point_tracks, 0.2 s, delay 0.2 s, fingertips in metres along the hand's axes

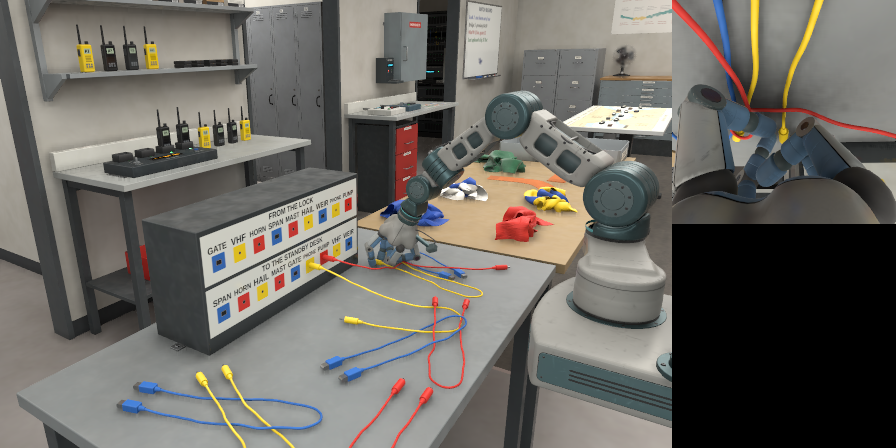R 131 109 1458, -34 77 54, -94 -23 -27, 34, tips 0 -25 127, -23 0 99, 0 29 158, -29 0 157. Base. Camera 571, -2 -95 -31
0: (400.0, 229.5, 1.393)
1: (391.2, 264.3, 1.465)
2: (373.3, 260.3, 1.450)
3 thumb: (0.000, -0.025, 0.127)
4 index: (-0.023, 0.000, 0.099)
5 middle: (0.000, 0.029, 0.158)
6 ring: (-0.029, 0.000, 0.157)
base: (0.000, 0.000, 0.000)

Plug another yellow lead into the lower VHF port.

0: (399.9, 229.5, 1.393)
1: (389.5, 264.0, 1.464)
2: (374.8, 260.7, 1.452)
4 index: (-0.023, 0.000, 0.098)
5 middle: (0.000, 0.015, 0.156)
6 ring: (-0.017, 0.000, 0.156)
